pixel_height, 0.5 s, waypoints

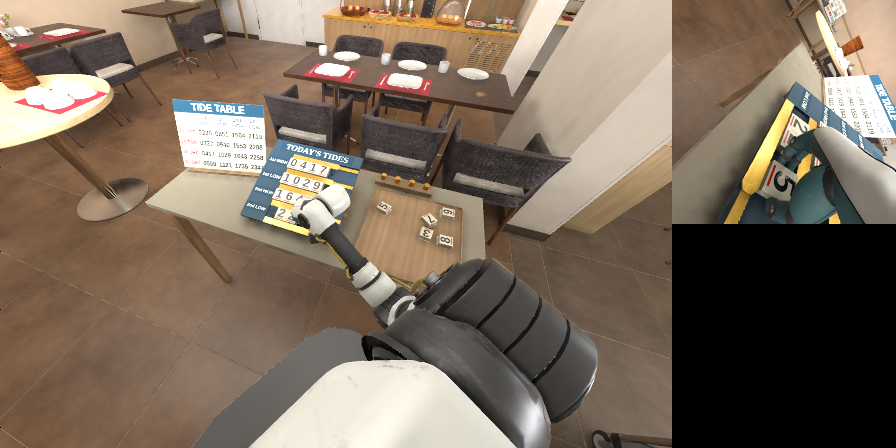R -82 612 495, 11 94 31, -94 0 35, 35, tips 15 21 124, 24 70 125, 7 71 125, -10 43 56, -22 42 51. Base. Head -40 50. Camera 674, 1 78 62, 100 -2 0

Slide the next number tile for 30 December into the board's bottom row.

R308220072500500500507t500495500i500504500m500504500r500500500l500500500 B500500500 E501500
